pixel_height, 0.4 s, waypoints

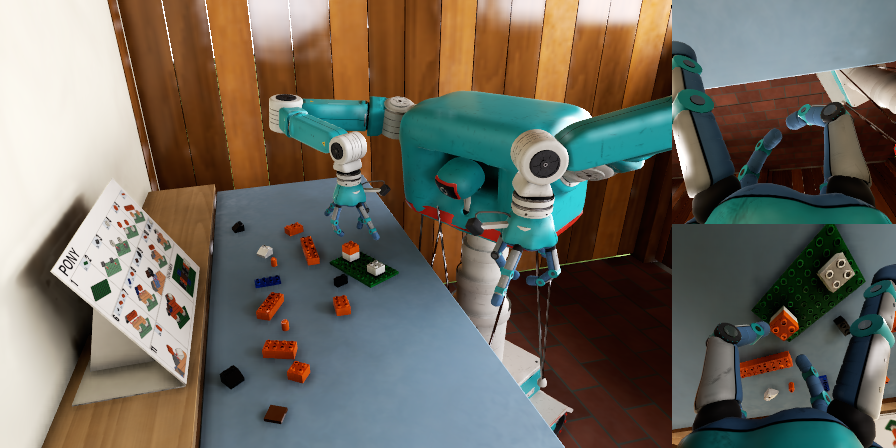R 7 552 1128, -1 100 0, -78 -1 -63, 45, tips 0 -29 123, 96 0 109, 0 29 123, -96 0 109. L 283 450 691, 0 100 0, -74 0 67, 12, tips 0 13 111, 96 0 109, 0 -13 111, -95 0 110. Base. Camera 651, -2 43 90, 100 5 0

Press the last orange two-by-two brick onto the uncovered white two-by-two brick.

R350227099500500500499t500500500i500500501m500500500r500500500 L521279202500500500499i501500500m500500500r498500498 B501502473
